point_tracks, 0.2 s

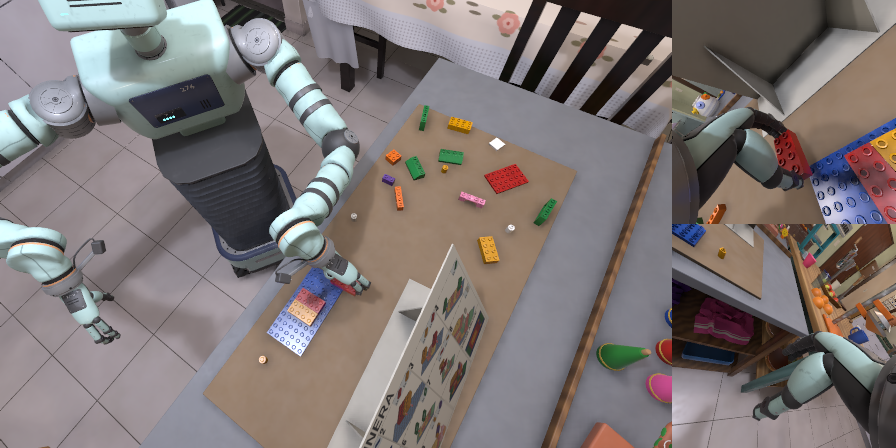R -488 202 747, 6 44 90, 37 82 -43, 76, tips 12 -5 104, 17 84 105, 4 84 105. L 18 133 763, 5 44 90, -93 -31 20, 56, tips 4 -6 104, 19 -74 105, 4 -76 105. Base. Camera 819, -6 -44 -90
0: (69.4, 303.1, 0.639)
1: (108.7, 295.4, 0.767)
2: (112.9, 337.1, 0.726)
3: (0.012, -0.005, 0.104)
4: (0.017, 0.084, 0.105)
5: (0.004, 0.084, 0.105)
10: (341.6, 265.3, 0.655)
11: (327.4, 277.1, 0.770)
12: (359.6, 288.9, 0.755)
13: (0.004, -0.006, 0.104)
14: (0.019, -0.074, 0.105)
15: (0.004, -0.076, 0.105)
base: (0.000, 0.000, 0.000)

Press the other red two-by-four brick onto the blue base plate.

0: (69.3, 303.0, 0.639)
1: (108.7, 295.3, 0.767)
2: (112.9, 337.0, 0.726)
5: (0.003, 0.084, 0.105)
10: (318.4, 281.1, 0.641)
11: (310.6, 292.1, 0.755)
12: (336.4, 302.5, 0.742)
13: (0.014, -0.053, 0.089)
14: (0.017, -0.042, 0.098)
15: (0.004, -0.058, 0.102)
